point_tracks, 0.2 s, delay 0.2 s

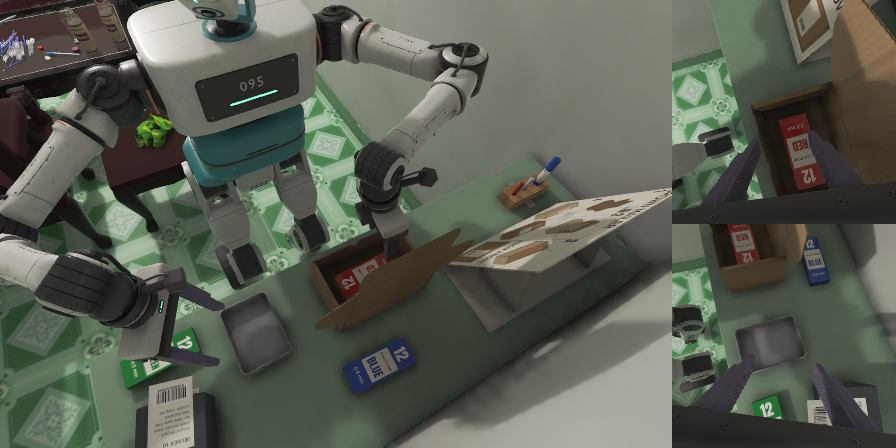R -219 193 618, 33 48 82, 8 85 -52, 86. L 101 33 757, 14 47 87, 36 80 -48, 72. Base. Camera 792, 5 -52 -86
0: (162.3, 314.2, 0.520)
1: (214.8, 303.0, 0.646)
2: (208.3, 363.6, 0.590)
10: (380.2, 210.6, 0.653)
11: (390.6, 256.0, 0.735)
12: (372.8, 221.3, 0.780)
base: (0.000, 0.000, 0.000)

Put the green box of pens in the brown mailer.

0: (100.5, 335.8, 0.523)
1: (153.4, 316.2, 0.653)
2: (160.2, 373.4, 0.603)
10: (400.5, 176.7, 0.679)
11: (404.6, 230.0, 0.749)
12: (403.2, 196.5, 0.801)
